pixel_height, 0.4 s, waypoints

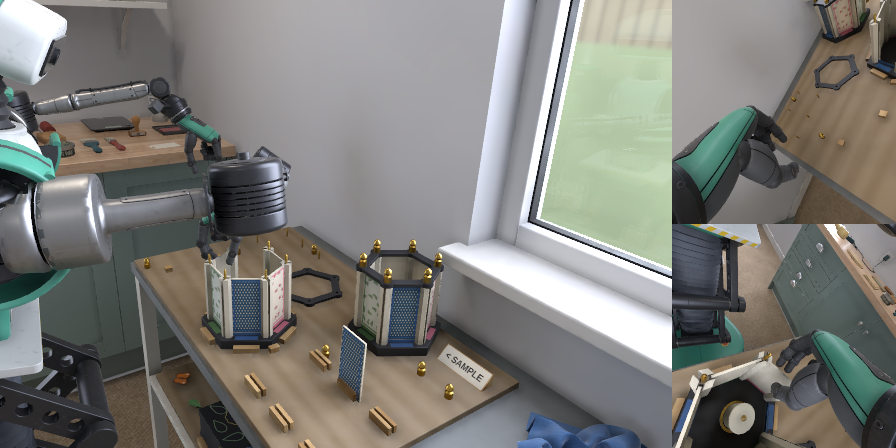R -213 483 969, 2 100 -6, -97 4 25, 23, tips 15 28 124, 23 67 125, 5 65 125, -10 40 66, -21 39 59. L -318 400 1304, -1 100 0, -100 -1 0, 20, tips 15 -22 124, 15 -72 125, 6 -43 74, -9 -40 66, -22 -39 59. Base. Camera 637, 2 38 92, 100 -4 0

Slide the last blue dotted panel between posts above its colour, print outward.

R220254161500500500501t500499500i501499500m502501500r500500501l500500500 L204168238500500500499t500499500i500500500m500500500r500500500l500500500 B500500500
